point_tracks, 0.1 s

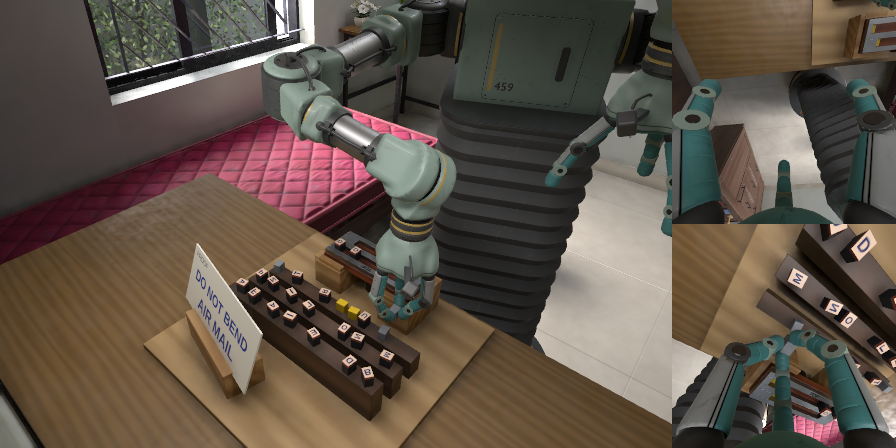R 99 134 755, -4 84 55, -81 -35 47, 11, tips 0 -9 147, 15 7 149, -15 6 148. L 367 -46 612, -1 81 58, -95 -18 24, 142, tips 0 82 147, 71 -41 147, -71 -41 147. Base. Camera 659, 0 -82 -58
0: (407.0, 246.3, 0.690)
1: (406.4, 311.9, 0.748)
2: (389.1, 303.4, 0.763)
3: (0.000, -0.009, 0.147)
4: (0.015, 0.007, 0.149)
5: (-0.015, 0.006, 0.148)
10: (658.2, 96.7, 0.542)
11: (553.7, 177.5, 0.631)
12: (692.6, 197.6, 0.593)
13: (0.000, 0.082, 0.147)
14: (0.071, -0.041, 0.147)
15: (-0.071, -0.041, 0.147)
base: (0.000, 0.000, 0.000)

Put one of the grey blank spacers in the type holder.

0: (394.3, 211.6, 0.736)
1: (388.3, 277.1, 0.791)
2: (378.2, 272.1, 0.800)
3: (0.000, -0.008, 0.147)
4: (0.007, 0.006, 0.146)
5: (-0.007, 0.006, 0.145)
10: (657.3, 96.1, 0.543)
11: (553.1, 177.1, 0.632)
12: (692.0, 196.9, 0.593)
